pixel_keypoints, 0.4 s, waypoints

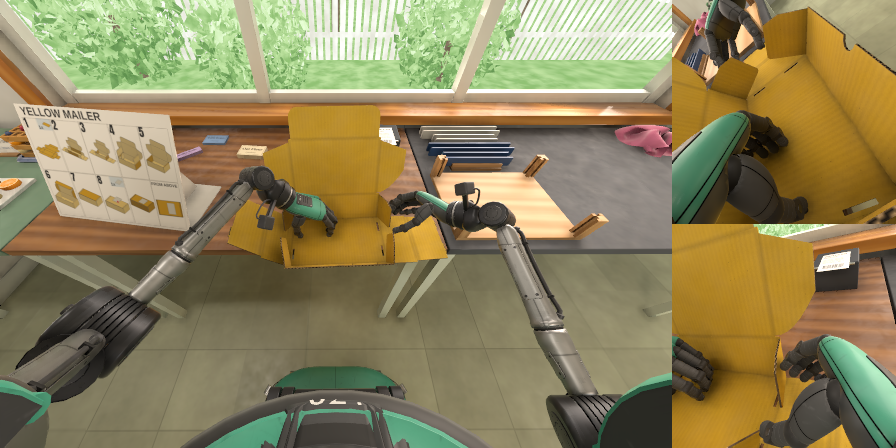R 154 -16 591, -77 43 47, -4 -77 64, 63, tips 15 8 124, 20 86 125, 4 85 125, -13 86 122, -27 89 109. L -59 25 620, 1 61 79, -99 10 -7, 62, tips 15 -8 124, 21 -86 125, 4 -85 125, -12 -86 122, -27 -88 109. Base. Head 0 45. Camera 1300, 0 -62 -79

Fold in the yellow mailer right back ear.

R575453531536501535532470521t501500500i501498500m500501500r500500500l499501499 L475473520462519513494514516t500497501i500500500m499493502r500500500l500500500 B500500500
